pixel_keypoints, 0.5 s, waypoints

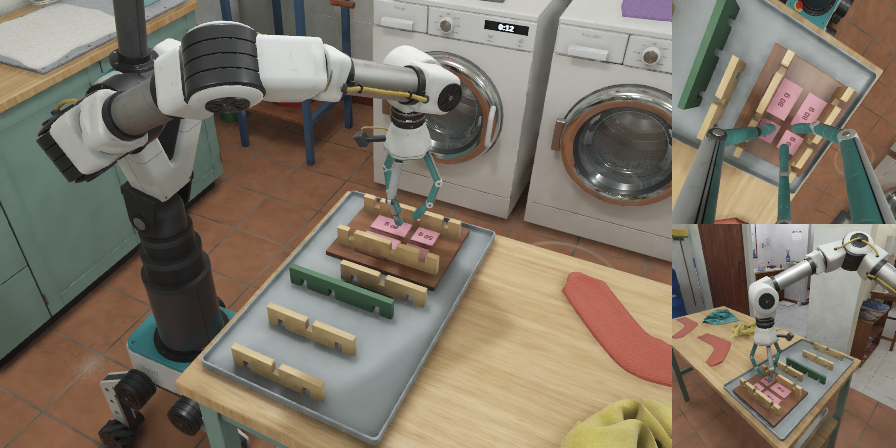R 131 -19 1248, 3 78 62, 50 -55 67, 29, tips 0 -21 200, 18 10 199, -18 11 199. Base. Camera 857, -4 -78 -62

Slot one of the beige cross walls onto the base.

R547478428539571430553544435i500500500m500500500 B500500500
